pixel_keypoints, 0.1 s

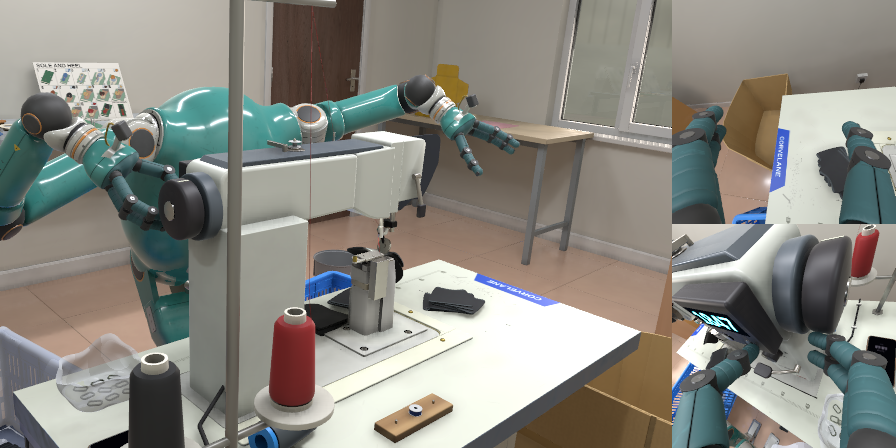R -255 -27 1012, 81 59 4, -33 51 -79, 54, tips 0 -36 145, 12 34 147, -12 34 146. L 355 -149 1464, 68 69 -26, -67 43 -61, 126, tips 0 75 145, 12 -74 147, -12 -74 147. Base. Camera 586, 6 -96 -29

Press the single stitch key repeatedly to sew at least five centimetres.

R274404500348457497325490501t500500500i500500500m500500500 L618347500
